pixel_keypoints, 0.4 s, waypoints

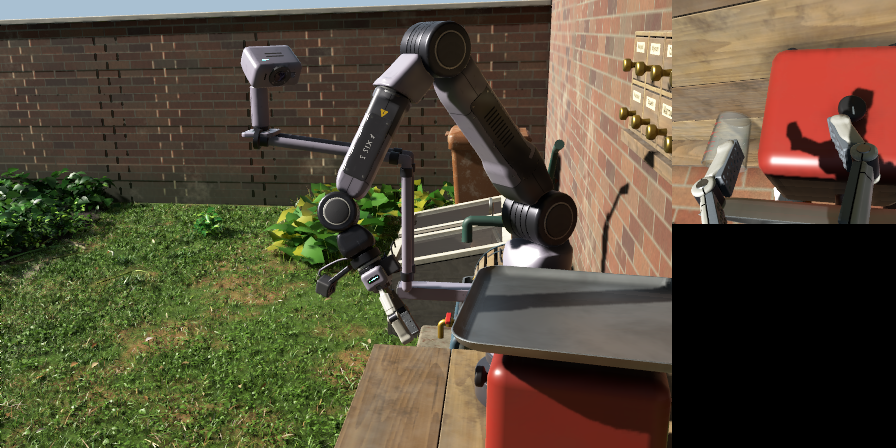R 104 154 1038, 50 86 -10, 24 -2 97, 60. Camera 655, -3 -97 -26

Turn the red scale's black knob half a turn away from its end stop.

R522612529580702529593670523
